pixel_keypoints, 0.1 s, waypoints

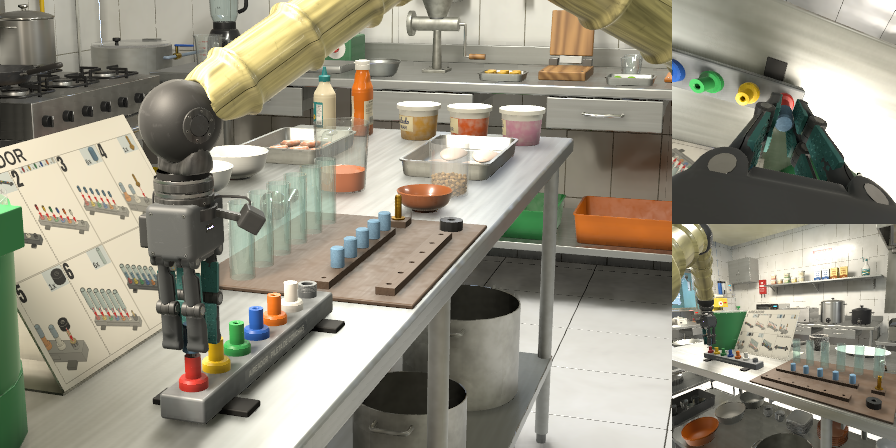R -158 116 1227, 2 97 24, -33 24 -91, 18. Base. Camera 1388, -1 -97 -24

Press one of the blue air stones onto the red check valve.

R350514503360668496352677509 B499500500
